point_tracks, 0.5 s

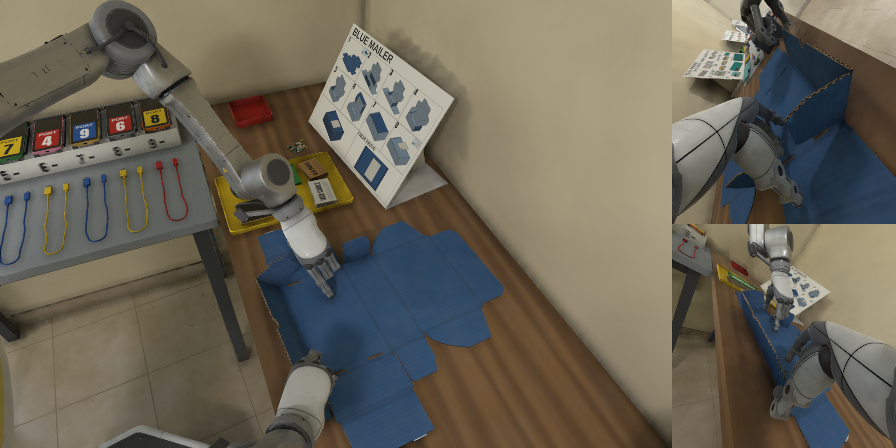R -43 281 759, 11 40 91, 27 -89 36, 26, tips 15 21 122, 17 80 124, 7 47 80, -10 44 71. L -36 97 957, 27 52 81, -48 -66 58, 77, tips 9 10 133, 25 -112 135, 6 -54 130, -11 -51 122. Base. Camera 795, -1 -68 -74
0: (296.2, 385.4, 0.650)
1: (305.4, 404.7, 0.751)
2: (313.5, 376.3, 0.767)
3: (0.015, 0.021, 0.122)
4: (0.017, 0.080, 0.124)
5: (0.007, 0.047, 0.080)
6: (-0.010, 0.044, 0.071)
10: (299.3, 240.8, 0.860)
11: (307.9, 252.7, 0.985)
12: (329.0, 285.6, 0.929)
13: (0.009, 0.010, 0.133)
14: (0.025, -0.112, 0.135)
15: (0.006, -0.054, 0.130)
16: (-0.011, -0.051, 0.122)
base: (0.000, 0.000, 0.000)

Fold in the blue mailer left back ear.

0: (296.2, 385.5, 0.651)
1: (305.6, 404.7, 0.752)
2: (313.6, 376.3, 0.769)
10: (299.2, 248.5, 0.878)
11: (307.9, 259.1, 1.004)
12: (328.7, 292.0, 0.946)
13: (0.008, 0.010, 0.133)
14: (0.027, -0.109, 0.136)
15: (0.007, -0.059, 0.135)
16: (-0.011, -0.058, 0.130)
base: (0.000, 0.000, 0.001)
